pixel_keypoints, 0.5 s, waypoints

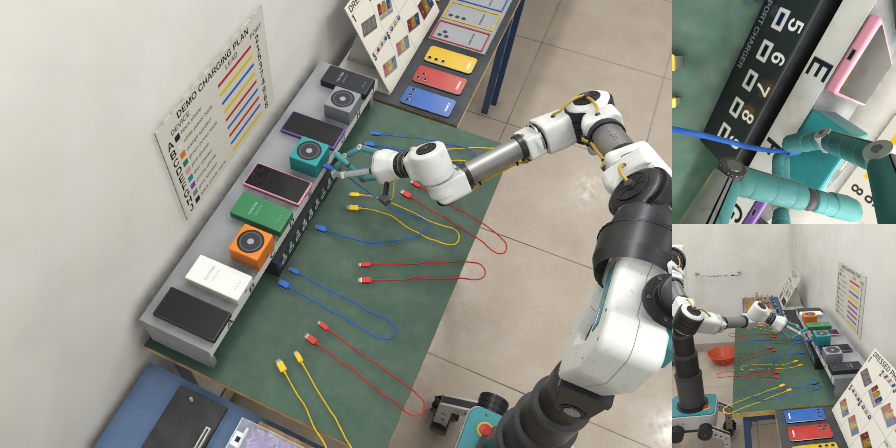R 1 -132 1602, -72 1 69, -52 -67 -53, 34, tips 0 53 154, 5 3 197, -11 3 198. Base. Camera 1385, -1 -55 -83

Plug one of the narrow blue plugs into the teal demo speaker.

R535411500503426498493407500t500500500i487496495m512501497 B500501500
